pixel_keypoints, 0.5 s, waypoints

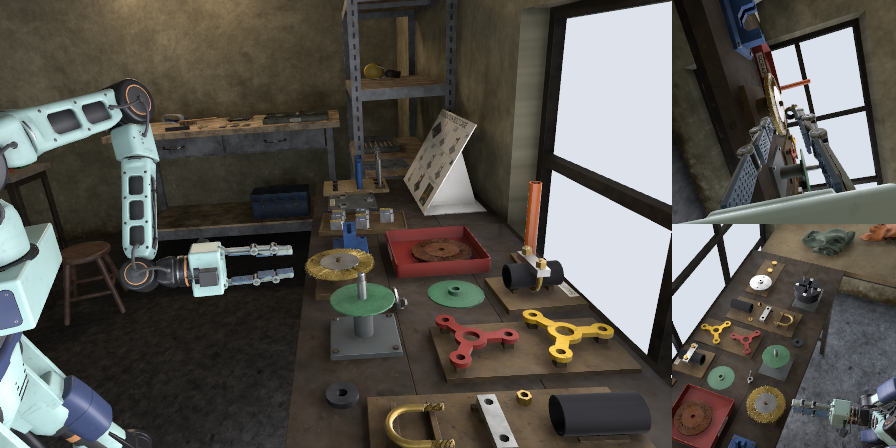R -112 80 948, 98 -8 16, -2 -94 -33, 39. Base. Camera 471, -7 -94 -34

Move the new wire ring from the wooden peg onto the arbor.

R408572513466585514465544513 B500500500
